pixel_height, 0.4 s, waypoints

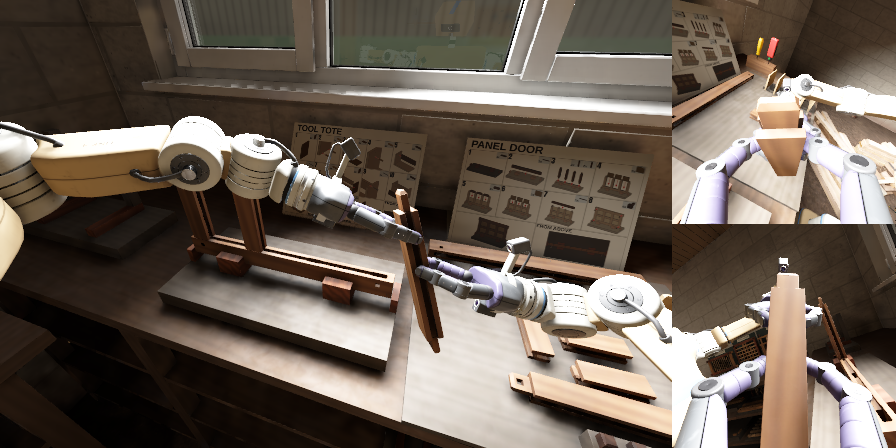R 125 293 311, -95 -27 12, 0 40 92, 29, tips 0 -22 145, 0 24 146. L 102 244 332, 92 38 -13, 3 -39 -92, 29, tips 0 22 145, 0 -23 145. Base. Head 20 34. Camera 517, 0 57 82, 100 0 0

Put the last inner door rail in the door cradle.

R418266224500500500486t500499500i500500501 L405232272500500500485t500467484i500544475 B500500500
